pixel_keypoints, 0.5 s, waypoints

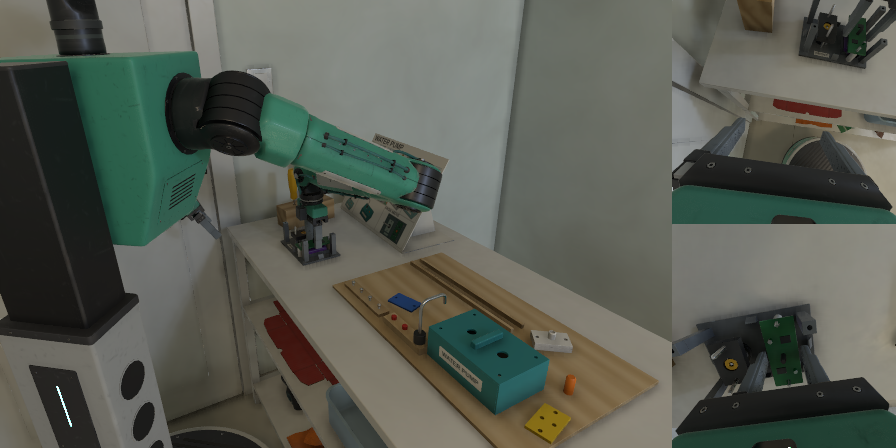R -65 48 1309, 3 92 40, 46 34 -82, 49. L -364 8 1302, 49 67 56, 46 34 -82, 110. Base. Camera 610, -3 -92 -40

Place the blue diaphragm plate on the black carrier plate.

R487445448485500452492514447 L347460500 B500500500
